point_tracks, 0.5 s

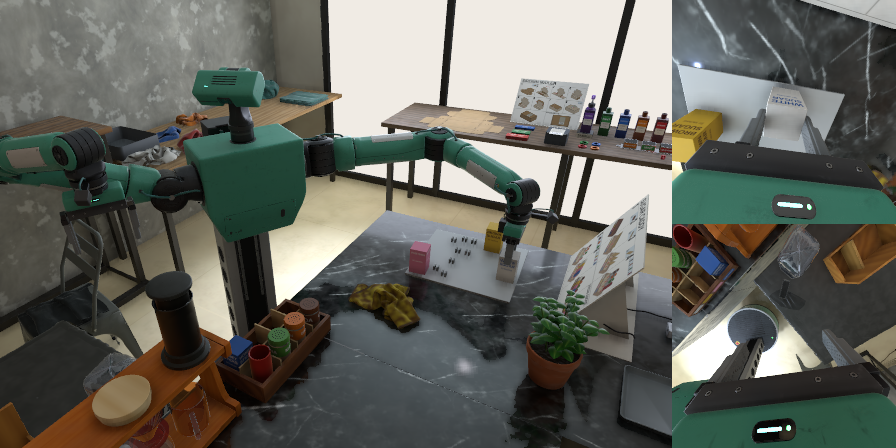R -495 35 1005, 3 87 49, -87 26 -41, 110. L 520 95 1386, 2 88 48, -49 43 -76, 51. Base. Camera 863, -3 -87 -49
0: (90.9, 188.9, 0.946)
1: (138.2, 231.0, 1.032)
2: (73.7, 247.5, 0.978)
10: (515.7, 219.4, 1.328)
11: (506.4, 260.5, 1.359)
12: (511.3, 249.0, 1.413)
base: (0.000, 0.000, 0.000)

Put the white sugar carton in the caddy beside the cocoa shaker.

0: (91.1, 188.9, 0.946)
1: (138.4, 231.0, 1.032)
2: (73.8, 247.5, 0.978)
10: (509.5, 210.7, 1.305)
11: (500.2, 252.5, 1.337)
12: (505.3, 241.5, 1.389)
